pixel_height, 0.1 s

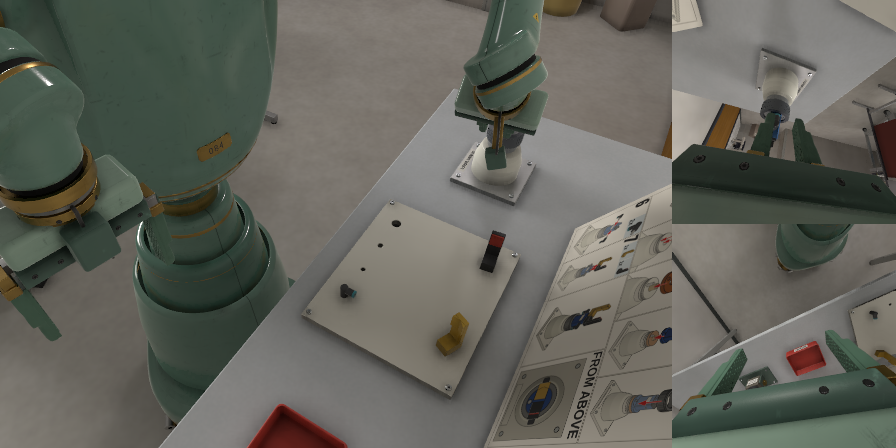R -215 409 287, 0 100 0, 70 0 71, 110. L 246 492 641, 25 80 54, -91 0 41, 26. Base. Camera 635, 0 74 67, 100 0 0

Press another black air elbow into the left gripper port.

R108285226 L476140143476476507500 B500500500
